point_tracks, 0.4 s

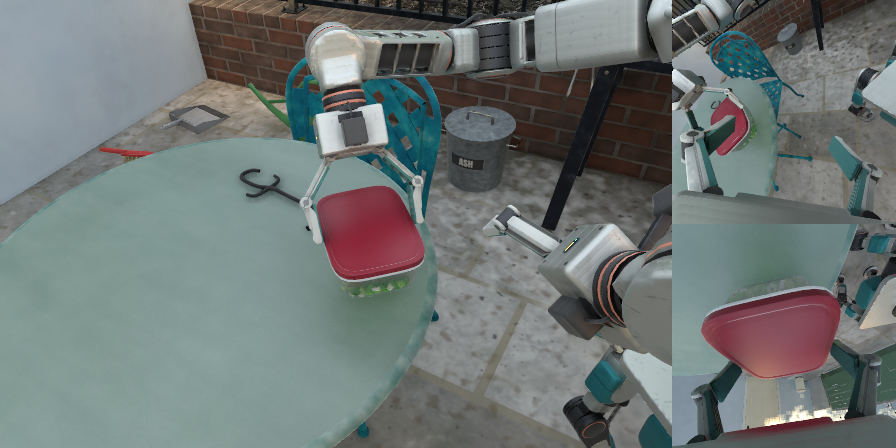R 49 11 789, 19 98 5, 98 -19 10, 138. L 235 59 615, -3 3 100, 69 72 0, 144. Camera 1360, -9 -76 -65
0: (352.6, 150.6, 0.783)
1: (315.6, 241.2, 0.781)
2: (419.0, 220.5, 0.797)
10: (592.2, 282.3, 0.495)
11: (587.9, 325.2, 0.615)
12: (489.1, 222.9, 0.615)

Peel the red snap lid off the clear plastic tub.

0: (382.5, 136.0, 0.787)
1: (362.5, 224.9, 0.784)
2: (438.9, 205.5, 0.803)
10: (575.4, 306.6, 0.539)
11: (574.8, 289.2, 0.671)
12: (465.1, 240.0, 0.635)
